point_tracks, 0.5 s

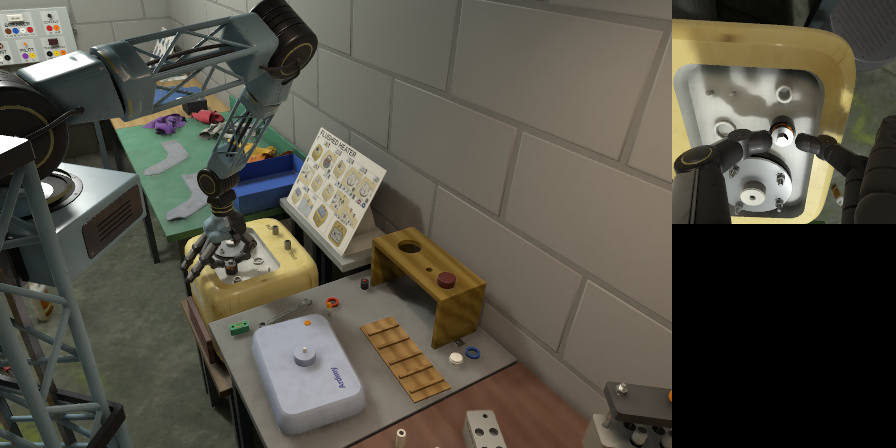R -310 115 1441, 0 85 52, -88 25 -41, 27, tips 0 -26 158, 30 123 158, 0 24 160, -30 123 158. Camera 878, 0 -85 -52
0: (224.3, 227.8, 1.378)
1: (236.7, 260.2, 1.451)
2: (221.2, 264.8, 1.431)
3: (0.000, -0.026, 0.158)
4: (0.030, 0.123, 0.158)
5: (0.000, 0.024, 0.160)
6: (-0.030, 0.123, 0.158)

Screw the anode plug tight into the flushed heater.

0: (226.8, 225.3, 1.382)
1: (235.0, 258.5, 1.454)
2: (222.7, 264.1, 1.424)
3: (0.000, -0.024, 0.158)
4: (0.030, 0.125, 0.157)
5: (0.000, 0.021, 0.160)
6: (-0.030, 0.124, 0.157)
